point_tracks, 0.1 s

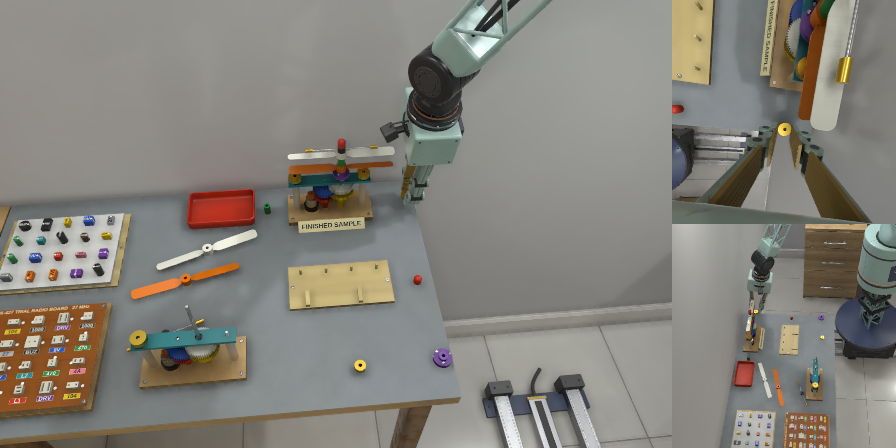R 157 -72 1127, -3 50 87, -9 -86 49, 24. Base. Camera 879, 1 -63 -78
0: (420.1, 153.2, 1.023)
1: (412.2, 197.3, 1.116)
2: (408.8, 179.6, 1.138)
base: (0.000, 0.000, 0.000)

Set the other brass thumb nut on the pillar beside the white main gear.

0: (424.9, 161.1, 0.983)
1: (415.8, 201.6, 1.081)
2: (414.0, 193.1, 1.091)
